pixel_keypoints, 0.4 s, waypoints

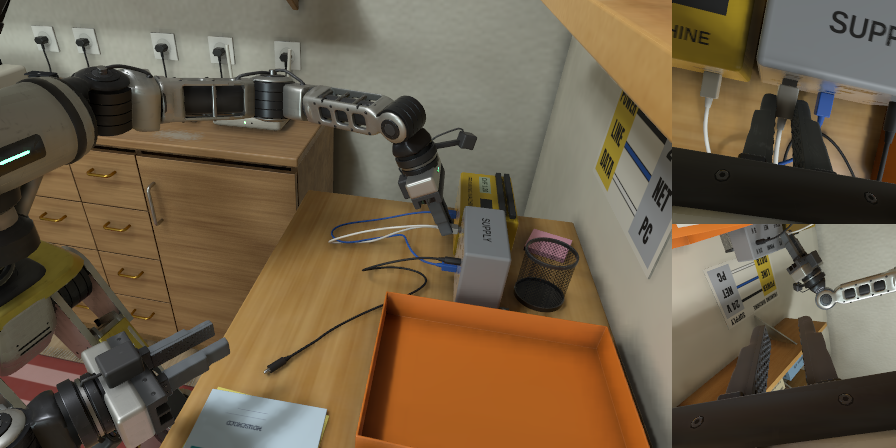R -144 135 542, 76 -36 55, -65 -42 63, 26. L 195 1 839, 43 81 40, -23 52 -82, 15. Base. Camera 552, 1 -84 -55

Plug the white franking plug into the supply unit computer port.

R269761500386691500366657500 L590416498614505505614496490 B500500500
